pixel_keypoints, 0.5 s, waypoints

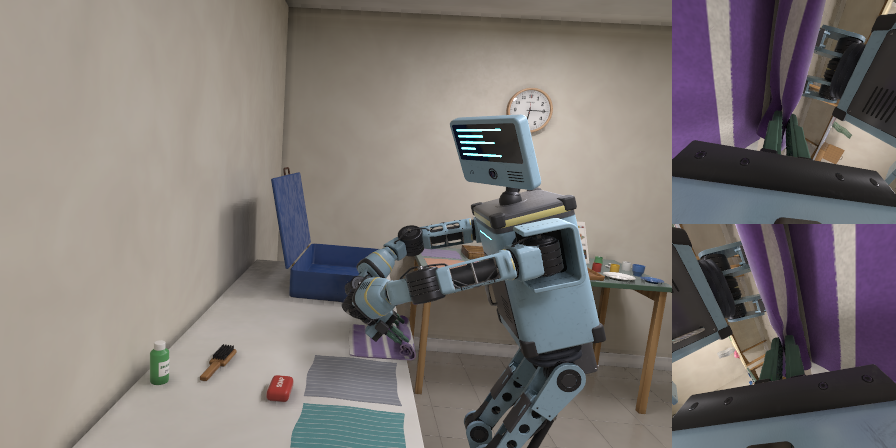R 236 363 1760, 78 63 3, -62 76 16, 6. L 225 389 1584, 78 62 4, 62 -77 -17, 8. Base. Camera 662, 6 -99 -16

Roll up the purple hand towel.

R539618501565647501562651500 L540644500569675501566681500 B500500500
